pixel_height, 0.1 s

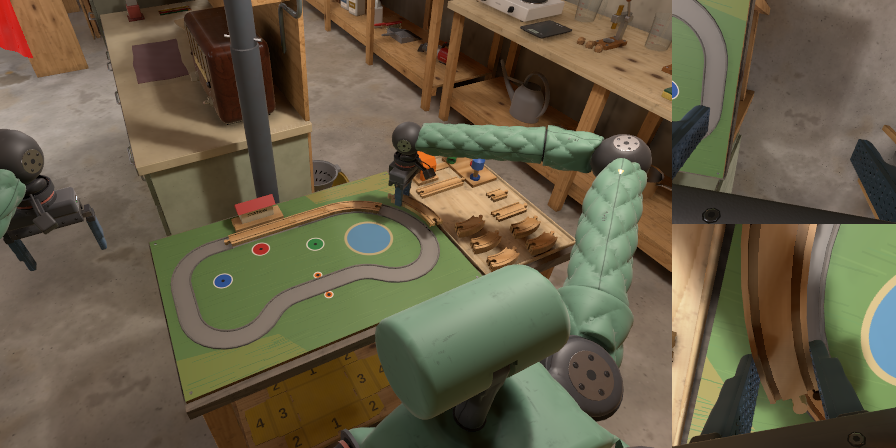R 184 888 1069, 0 100 0, -55 0 -84, 39. L -506 603 583, 0 100 0, -91 0 -42, 110. Base. Camera 965, -1 68 73, 100 2 0

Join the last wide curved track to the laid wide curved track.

R398198073500491501486 L066251362500500500500 B500500500
